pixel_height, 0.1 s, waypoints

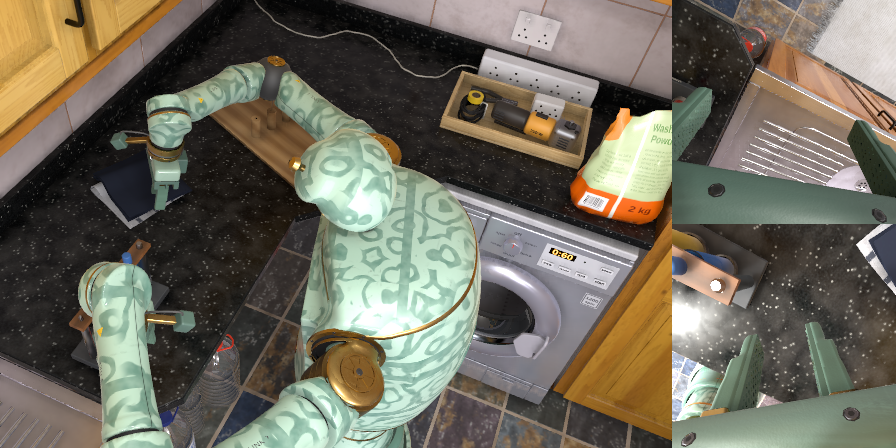R -275 1026 960, -19 98 -6, -31 0 95, 35. L -227 960 526, 0 100 0, -13 0 -99, 110. Base. Camera 1256, 7 75 66, 100 -9 0

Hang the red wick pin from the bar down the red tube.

R172178233501500497500 L136369296500500500500 B499501500
